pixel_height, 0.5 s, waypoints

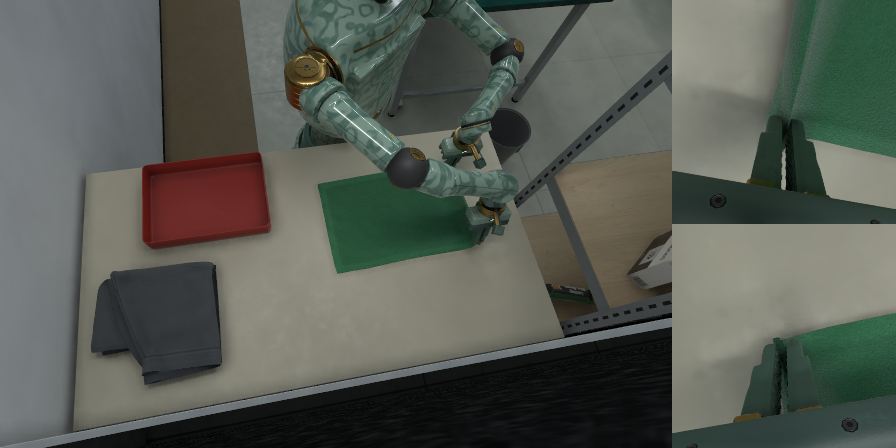R 479 1086 403, 7 94 -33, -98 0 -19, 7. L 424 1088 654, 1 100 0, -98 1 -18, 5. Base. Camera 1136, 5 93 37, 100 -6 0

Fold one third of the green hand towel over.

R472235084500500500499 L444158082500500500501 B500500500
